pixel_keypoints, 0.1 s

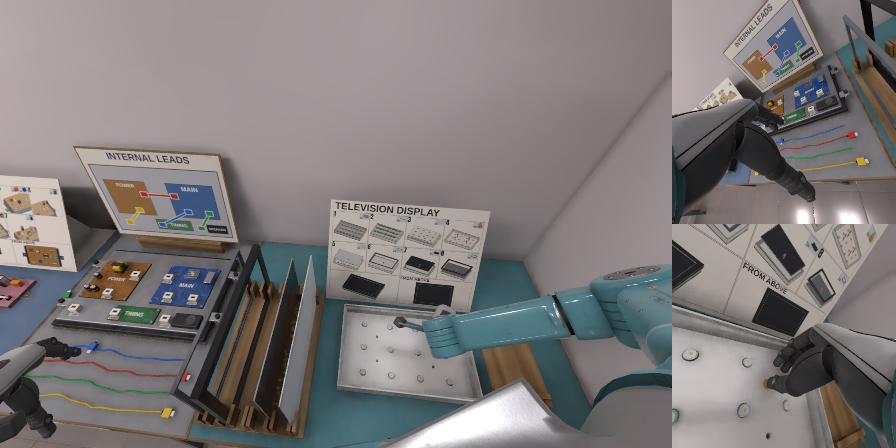R 257 286 725, 0 71 70, 62 -55 56, 17, tips 17 30 125, 23 61 126, 6 62 126. L -448 265 449, 0 71 70, 35 66 -67, 96, tips 15 12 123, 21 -106 124, 4 -106 125. Base. Head -20 45. Camera 750, 0 -71 -70

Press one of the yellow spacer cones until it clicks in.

R611622483595664488600651483t499502500i500499499m500501500 L161702498 B500500500
